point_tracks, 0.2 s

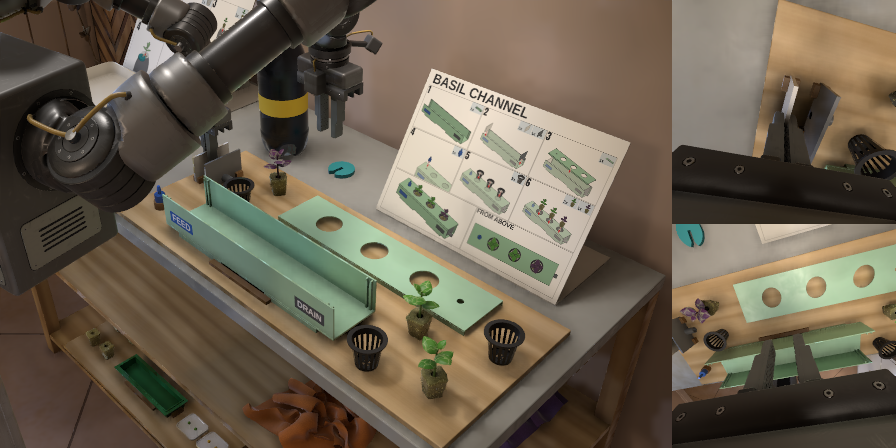R -11 -168 1328, 0 82 58, 71 41 -57, 24. L -266 -148 1633, -1 81 58, 71 41 -57, 3. Base. Camera 1682, 0 -82 -57
0: (328.8, 60.4, 1.259)
1: (319.9, 121.4, 1.341)
2: (337.8, 129.9, 1.316)
10: (204.3, 102.2, 1.563)
11: (212.8, 155.4, 1.626)
12: (206.2, 151.5, 1.639)
base: (0.000, 0.000, 0.000)

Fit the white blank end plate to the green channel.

0: (328.8, 60.4, 1.259)
1: (320.0, 121.4, 1.341)
2: (337.8, 129.9, 1.316)
10: (203.5, 93.9, 1.552)
11: (211.7, 147.5, 1.616)
12: (205.8, 144.1, 1.627)
base: (0.000, 0.000, 0.001)
